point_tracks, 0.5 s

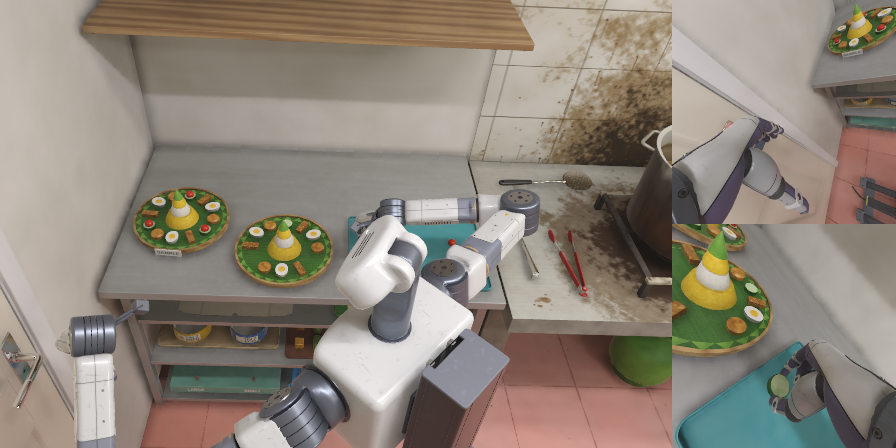R 84 54 1703, -4 73 68, -43 -63 65, 20, tips 15 21 124, 15 68 125, 7 44 68, -10 40 61, -21 39 55. L -493 276 1174, -4 73 68, 72 50 -49, 96, tips 15 12 123, 21 -106 124, 4 -106 125, -13 -107 122, -28 -104 102. Base. Camera 1268, 4 -73 -68
0: (366.2, 211.2, 1.621)
1: (366.2, 245.4, 1.690)
2: (360.0, 236.9, 1.716)
3: (0.015, 0.021, 0.124)
4: (0.015, 0.068, 0.125)
5: (0.007, 0.044, 0.068)
6: (-0.010, 0.040, 0.061)
7: (-0.021, 0.039, 0.055)
10: (81.0, 320.8, 1.092)
11: (111.0, 374.0, 1.146)
12: (82.3, 339.6, 1.203)
13: (0.015, 0.012, 0.123)
14: (0.021, -0.106, 0.124)
15: (0.004, -0.106, 0.125)
16: (-0.013, -0.107, 0.122)
17: (-0.028, -0.104, 0.102)
base: (0.000, 0.000, 0.000)

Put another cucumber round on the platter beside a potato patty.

0: (322.0, 217.1, 1.594)
1: (322.8, 250.0, 1.667)
2: (319.3, 244.4, 1.683)
3: (0.015, 0.026, 0.124)
4: (0.016, 0.063, 0.124)
5: (0.007, 0.044, 0.066)
6: (-0.010, 0.041, 0.059)
7: (-0.021, 0.040, 0.054)
10: (80.9, 320.9, 1.092)
11: (111.0, 374.0, 1.146)
12: (82.3, 339.6, 1.203)
